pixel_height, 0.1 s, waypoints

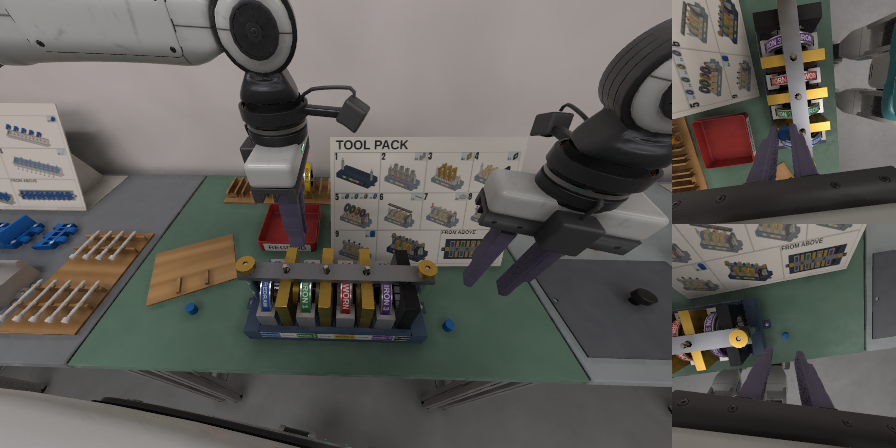R 224 296 171, 0 100 0, 95 0 -31, 36. L -63 278 249, 0 100 -1, -3 -1 -100, 18. Base. Head 10 46. Camera 477, 0 72 70, 100 0 0

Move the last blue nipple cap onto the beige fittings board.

R485275186500518500503 L277219198501499501482 B500500500 E496499
